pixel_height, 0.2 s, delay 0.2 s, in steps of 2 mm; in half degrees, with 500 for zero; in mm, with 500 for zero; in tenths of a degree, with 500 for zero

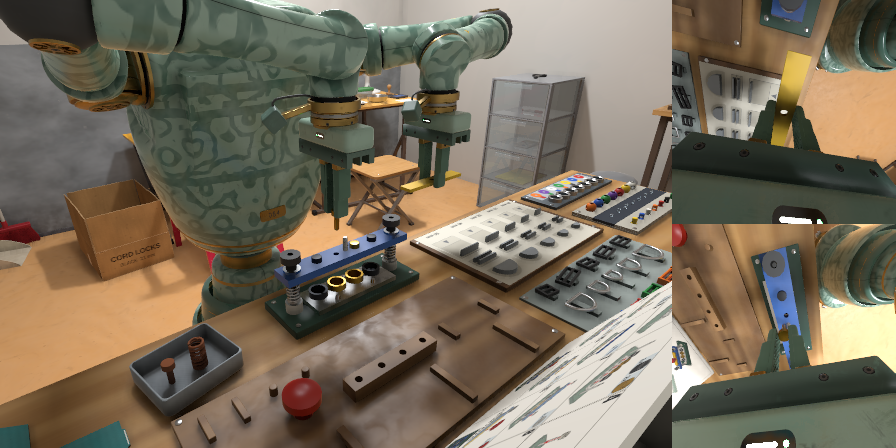R -6 236 563, -1 100 0, -61 0 80, 13. L 168 253 723, 1 100 -1, -60 1 80, 23. Base. Camera 1199, -1 43 90, 100 2 0

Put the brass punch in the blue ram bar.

R334222467501500500487 L431177473500500500477 B500500500
